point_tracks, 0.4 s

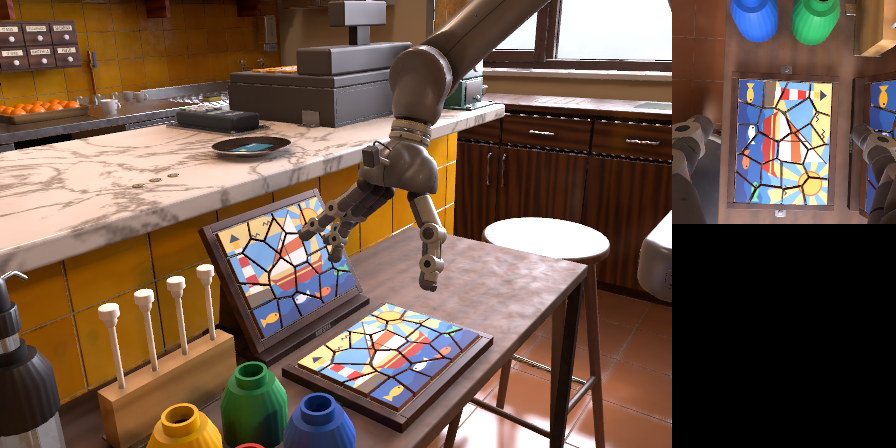R 64 54 841, -23 97 1, -77 -19 61, 140, tips 0 -83 176, 30 125 157, 0 80 178, -30 124 157. Base. Camera 517, -3 -94 -33
0: (398.2, 180.2, 0.840)
1: (426.4, 273.7, 0.793)
2: (336.4, 248.1, 0.890)
3: (0.000, -0.083, 0.176)
4: (0.030, 0.125, 0.157)
5: (0.000, 0.080, 0.178)
6: (-0.030, 0.124, 0.157)
base: (0.000, 0.000, 0.000)

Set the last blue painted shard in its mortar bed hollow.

done
